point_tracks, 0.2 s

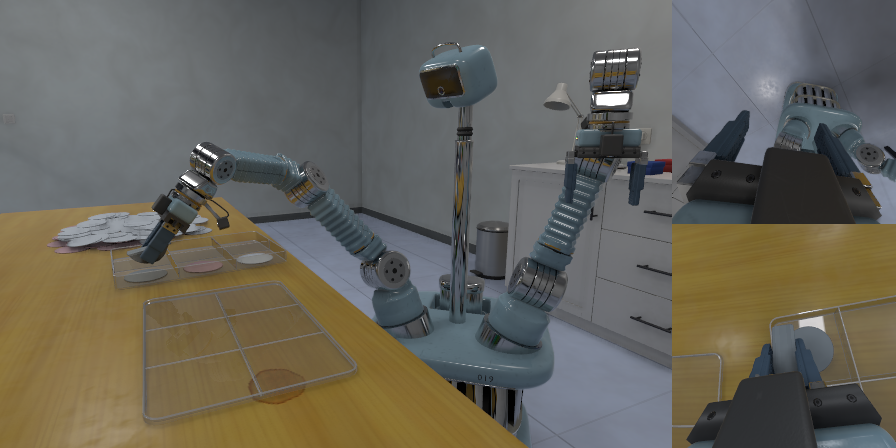R -375 59 886, -55 83 -13, -47 -17 87, 32. L 490 -50 818, 2 98 21, -94 -5 34, 94. Camera 296, -2 -98 -21
0: (183.0, 203.1, 0.902)
1: (149.0, 255.4, 0.863)
2: (146.3, 249.5, 0.908)
10: (607.0, 129.9, 0.793)
11: (565.5, 195.1, 0.837)
12: (635.9, 197.2, 0.798)

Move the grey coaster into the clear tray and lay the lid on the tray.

0: (175.7, 201.9, 0.922)
1: (142.2, 252.5, 0.889)
2: (140.5, 247.8, 0.926)
10: (607.1, 129.9, 0.792)
11: (565.5, 195.2, 0.837)
12: (636.0, 197.3, 0.798)
